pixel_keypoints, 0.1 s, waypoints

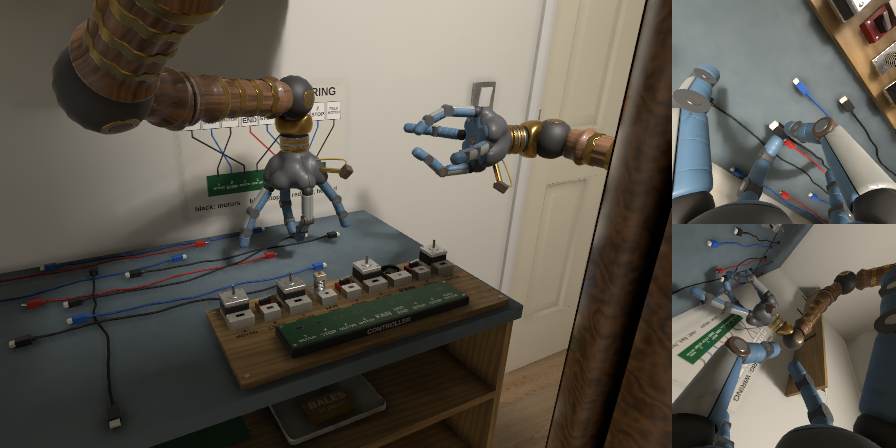R 171 -166 958, -99 4 -14, 1 -93 -37, 23, tips 0 -21 178, 145 0 158, 0 21 179, -145 0 158. L -85 17 1029, -1 93 38, 48 33 -81, 10, tips 0 14 178, 119 0 175, 0 -16 178, -117 0 176. Base. Camera 451, 1 -93 -37

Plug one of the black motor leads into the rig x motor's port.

R622384484564399483566371485t500500499i500500500m500501500r500500500 L427395383432489390428484384t500492496i496500502m500513493r501500501 B500499500
